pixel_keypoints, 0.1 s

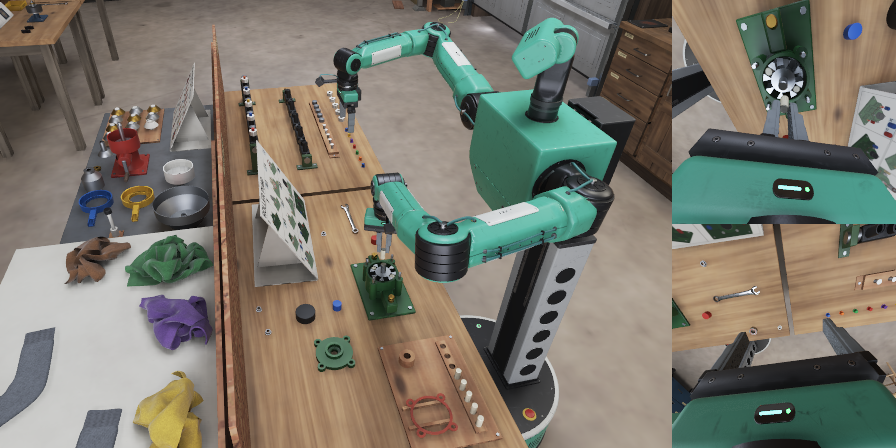R 37 -354 1719, 0 78 62, -22 -61 77, 110. L 135 67 1424, 0 78 62, -98 -11 15, 12. Base. Camera 1083, 1 -78 -62

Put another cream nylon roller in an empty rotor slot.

R510296500514358500505333500 L547489514541538513547539514 B500500500
